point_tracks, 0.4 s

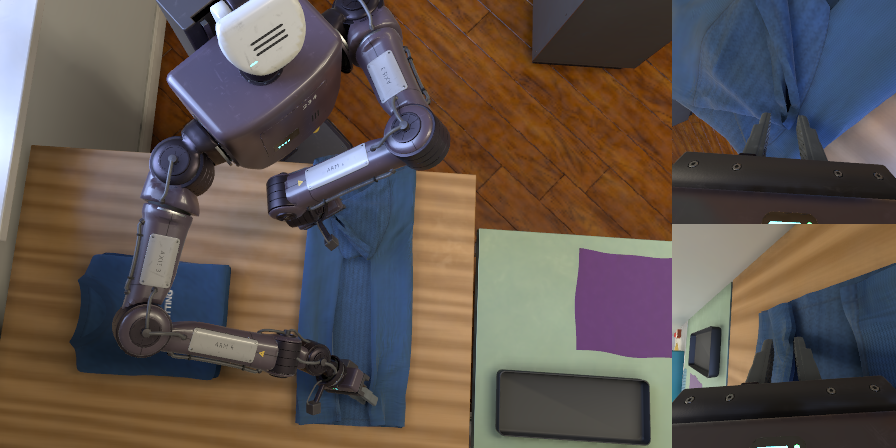R 74 414 1194, 61 61 50, -71 15 69, 24. L -11 -33 1252, 30 -1 95, -84 46 27, 30. Base. Camera 2074, 1 -14 -99
0: (335.2, 374.8, 1.133)
1: (373.3, 398.9, 1.179)
2: (359.3, 397.2, 1.209)
10: (314.2, 209.1, 1.138)
11: (322.3, 214.6, 1.259)
12: (339.3, 205.1, 1.245)
base: (0.000, 0.000, 0.000)

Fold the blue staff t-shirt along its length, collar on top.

0: (332.0, 374.8, 1.123)
1: (370.5, 399.2, 1.169)
2: (356.5, 397.5, 1.199)
10: (313.7, 208.7, 1.126)
11: (321.9, 214.3, 1.248)
12: (339.0, 204.7, 1.234)
